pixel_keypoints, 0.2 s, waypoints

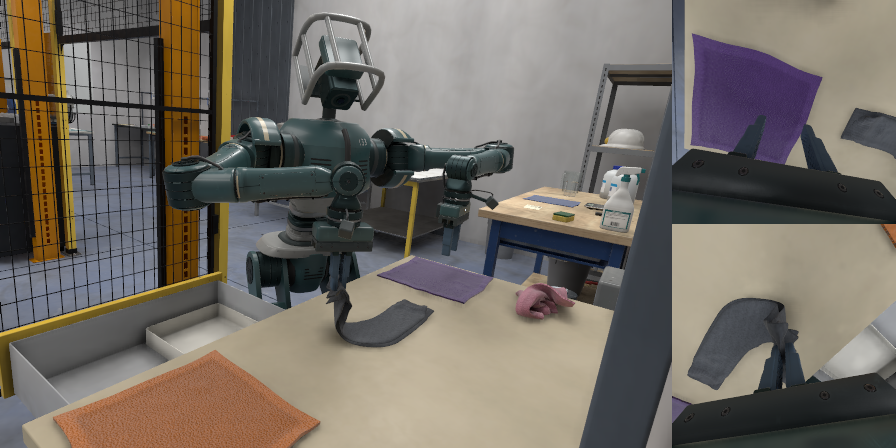R 4 118 837, -8 97 23, -96 -2 -27, 6. L 296 63 1101, -7 97 25, -53 17 -83, 50. Base. Camera 568, 8 -97 -24

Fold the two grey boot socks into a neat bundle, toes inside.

R515495509515581508506582509 L618468500
